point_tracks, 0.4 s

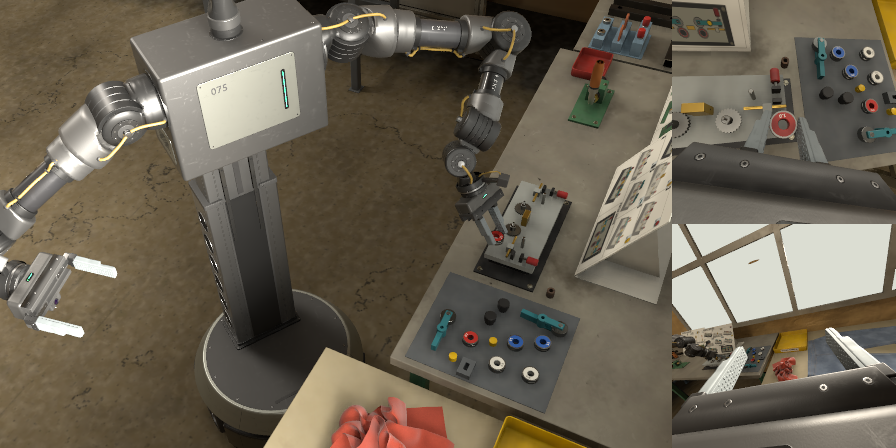R -402 125 1237, 96 21 -16, -26 75 -61, 110. L 377 25 1768, 47 83 29, -69 55 -47, 35. Camera 1435, -5 -68 -73
0: (26.0, 282.8, 1.257)
1: (109.0, 268.2, 1.277)
2: (72.5, 331.9, 1.198)
10: (474.0, 190.4, 1.733)
11: (488.2, 240.1, 1.755)
12: (502.1, 227.1, 1.781)

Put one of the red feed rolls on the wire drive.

0: (25.6, 283.1, 1.257)
1: (108.7, 268.5, 1.277)
2: (72.0, 332.2, 1.198)
10: (495.4, 159.9, 1.789)
11: (515.1, 203.3, 1.821)
12: (519.3, 198.6, 1.831)
